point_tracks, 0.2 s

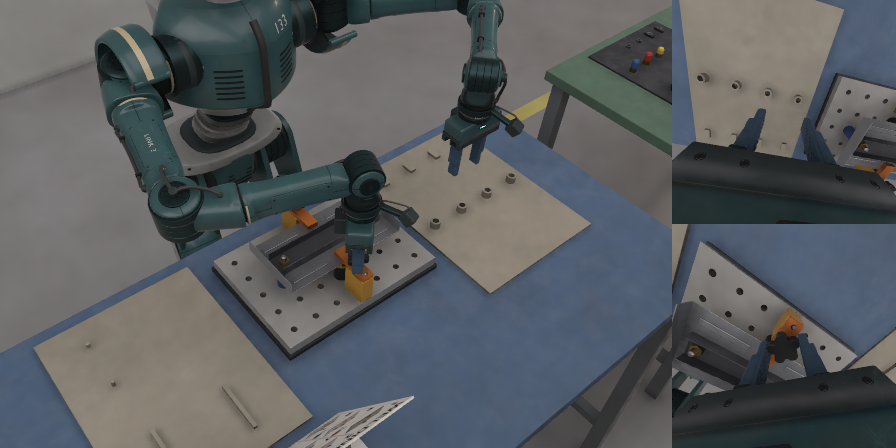R 40 62 1327, -2 69 72, -6 72 -69, 39. L 257 -122 1443, -3 69 72, -78 43 -45, 50. Base. Camera 1971, 3 -69 -72
0: (360.0, 210.8, 1.241)
1: (357.5, 244.8, 1.348)
2: (356.4, 269.0, 1.307)
10: (473.3, 113.6, 1.356)
11: (450.9, 168.8, 1.427)
12: (475.6, 155.0, 1.458)
base: (0.000, 0.000, 0.000)

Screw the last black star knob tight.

0: (360.3, 211.7, 1.239)
1: (359.7, 253.3, 1.333)
2: (354.3, 260.3, 1.321)
10: (473.0, 113.5, 1.356)
11: (450.6, 168.8, 1.427)
12: (475.4, 154.9, 1.458)
